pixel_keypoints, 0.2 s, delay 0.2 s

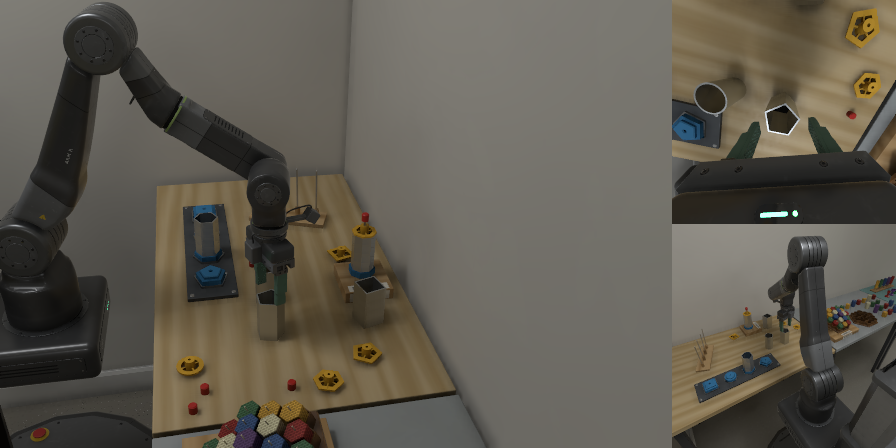R -128 125 1276, -4 86 50, 54 44 -72, 69. Base. Camera 1672, 4 -86 -50

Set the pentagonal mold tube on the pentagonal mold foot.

R432516502424578502445612502
